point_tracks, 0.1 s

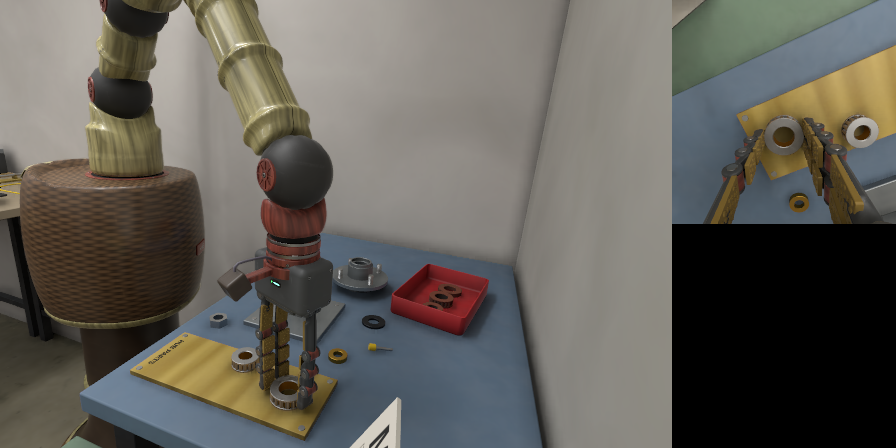R -62 208 500, -6 96 29, -74 -24 63, 47. Base. Camera 378, 6 -96 -28
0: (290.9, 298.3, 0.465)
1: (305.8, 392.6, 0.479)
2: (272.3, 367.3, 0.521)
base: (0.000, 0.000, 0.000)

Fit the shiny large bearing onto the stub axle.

0: (292.9, 267.8, 0.459)
1: (305.3, 362.6, 0.476)
2: (276.1, 342.6, 0.512)
